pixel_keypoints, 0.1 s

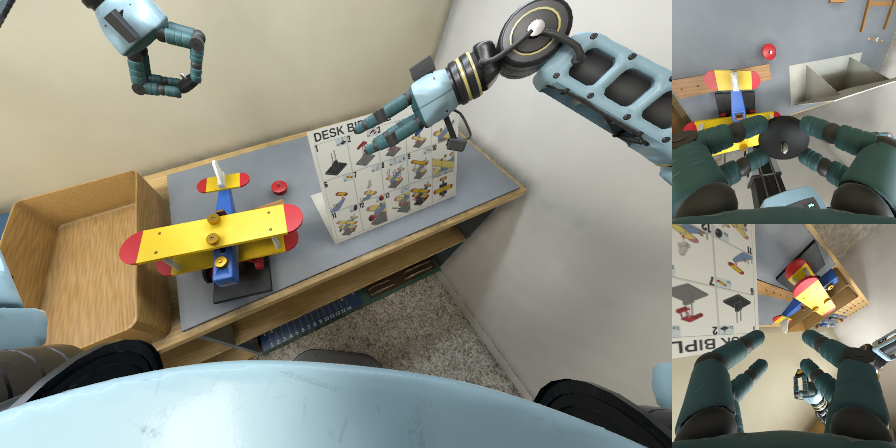R 61 -155 408, -79 30 54, -35 51 -78, 38, tips 18 -28 131, 19 27 131, -19 26 131, -19 -27 131. L -250 -239 421, 41 49 77, 87 -46 -17, 26, tips 19 21 108, 19 -21 109, -19 -22 109, -19 22 109. Base. Head 5 57. Camera 602, 0 -54 -84

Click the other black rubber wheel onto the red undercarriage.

R612308531541358505533352477t500499500i500502500m500502500r500498500 L332198517409294486398312494t500491495i500517488m500518487r500481485 B500500500
